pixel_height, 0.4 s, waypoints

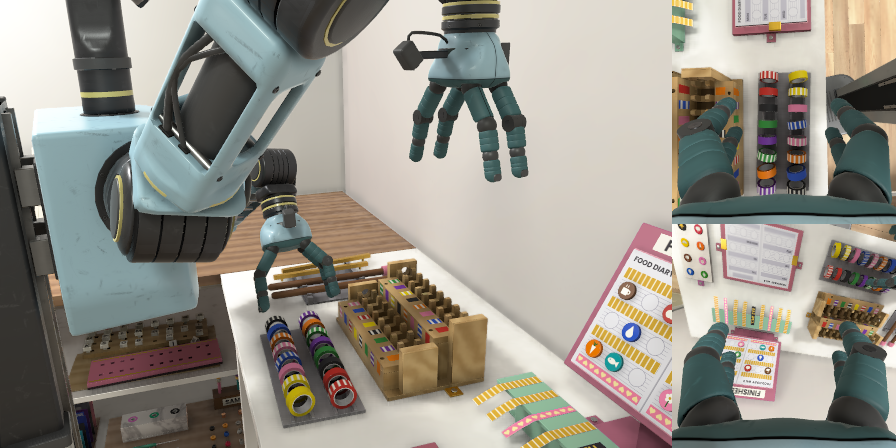R 142 116 604, 0 100 0, -47 0 88, 112, tips 19 -66 131, 19 66 131, -19 66 131, -19 -66 131. L -72 372 796, 19 87 -46, -96 8 -26, 98, tips 19 57 131, 19 -58 132, -19 -58 132, -19 58 132. Base. Camera 532, -1 30 95, 100 3 0

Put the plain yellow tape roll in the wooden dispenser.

R464157416500500500500 L299346118498488506470t500484500i500516500m500516500r500484500 B500500500
